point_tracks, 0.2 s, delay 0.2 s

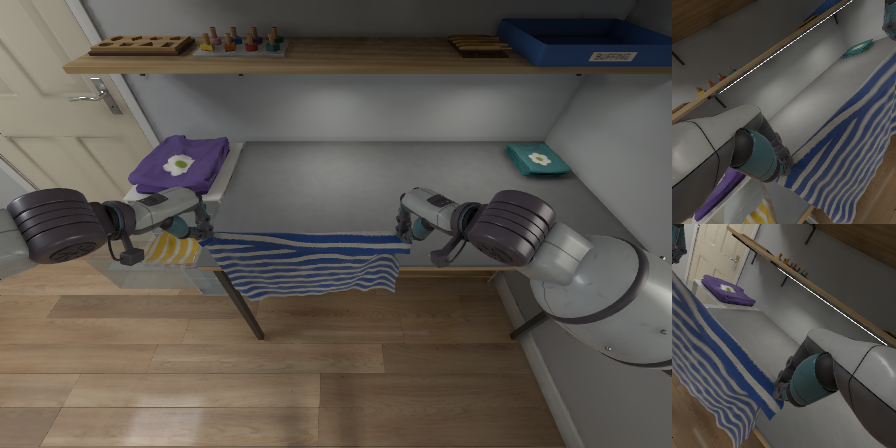R 159 18 608, -10 46 88, -37 -84 40, 0, tips 24 48 155, 30 59 154, 10 58 154. L -301 16 607, 11 47 88, -37 84 -41, 0, tips 17 -51 153, 29 -58 153, 3 -61 155. Base. Head 0 49. Camera 1492, 0 -66 -75
0: (425.3, 202.9, 0.502)
1: (406.2, 234.4, 0.604)
2: (402.1, 227.0, 0.612)
3: (0.024, 0.048, 0.155)
4: (0.030, 0.059, 0.154)
5: (0.010, 0.058, 0.154)
10: (169.5, 201.9, 0.502)
11: (201.2, 233.9, 0.603)
12: (206.2, 226.5, 0.611)
13: (0.017, -0.051, 0.153)
14: (0.029, -0.058, 0.153)
15: (0.003, -0.061, 0.155)
base: (0.000, 0.000, 0.000)
head: (-0.001, 0.850)

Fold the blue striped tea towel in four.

0: (416.5, 217.8, 0.544)
1: (401.6, 246.5, 0.644)
2: (398.1, 239.3, 0.653)
3: (0.027, 0.091, 0.134)
4: (0.028, 0.036, 0.142)
5: (0.007, 0.047, 0.147)
10: (184.3, 217.1, 0.544)
11: (210.0, 246.0, 0.643)
12: (214.3, 238.9, 0.652)
13: (0.026, -0.091, 0.134)
14: (0.028, -0.035, 0.142)
15: (0.007, -0.049, 0.148)
head: (0.000, 0.848)
